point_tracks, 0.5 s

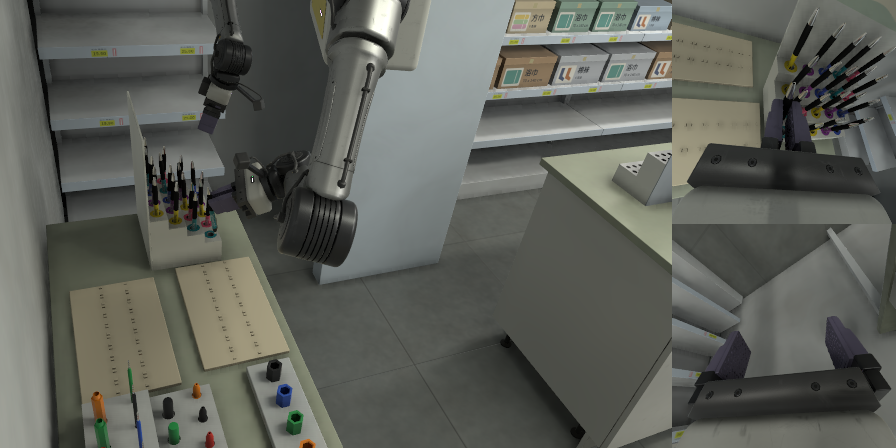R -318 -269 1529, -42 73 54, -1 60 -80, 94. L -236 -43 1205, -94 31 12, -17 -75 64, 8. Base. Camera 871, 12 -80 -59
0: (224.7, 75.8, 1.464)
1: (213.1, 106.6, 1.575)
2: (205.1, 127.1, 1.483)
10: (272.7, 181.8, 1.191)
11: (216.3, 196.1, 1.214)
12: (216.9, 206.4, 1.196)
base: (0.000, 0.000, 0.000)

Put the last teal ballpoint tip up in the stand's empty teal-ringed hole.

0: (224.7, 76.0, 1.464)
1: (213.1, 106.8, 1.575)
2: (205.2, 127.3, 1.483)
10: (272.4, 182.5, 1.214)
11: (217.1, 189.7, 1.242)
12: (215.1, 195.1, 1.226)
